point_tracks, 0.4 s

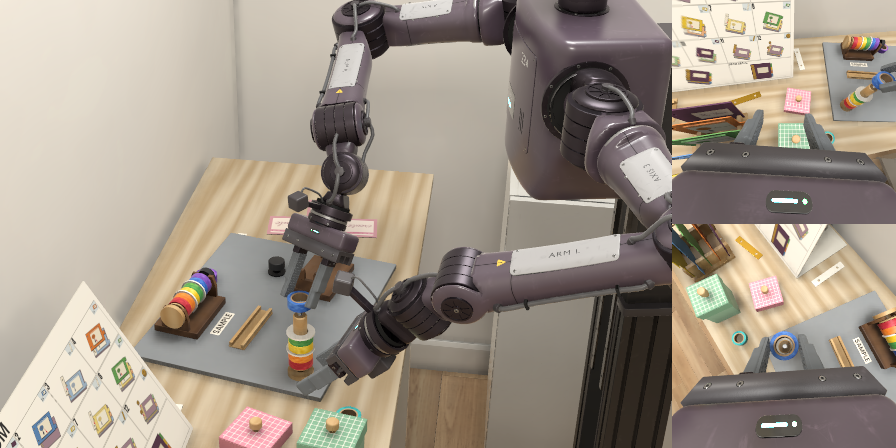R -58 114 1793, -35 94 6, -78 -32 54, 40. L -26 205 1556, -66 47 59, 38 -46 80, 58. Base. Camera 1171, 1 -86 -50
0: (324.9, 224.2, 1.786)
1: (313.5, 301.1, 1.776)
2: (284.8, 287.7, 1.809)
10: (374.7, 334.9, 1.486)
11: (327.1, 355.3, 1.588)
12: (304.8, 387.0, 1.525)
base: (0.000, 0.000, 0.000)

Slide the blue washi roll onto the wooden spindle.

0: (325.1, 228.5, 1.789)
1: (313.1, 305.1, 1.780)
2: (285.3, 292.1, 1.812)
10: (374.8, 335.3, 1.485)
11: (327.2, 355.6, 1.587)
12: (304.9, 387.4, 1.524)
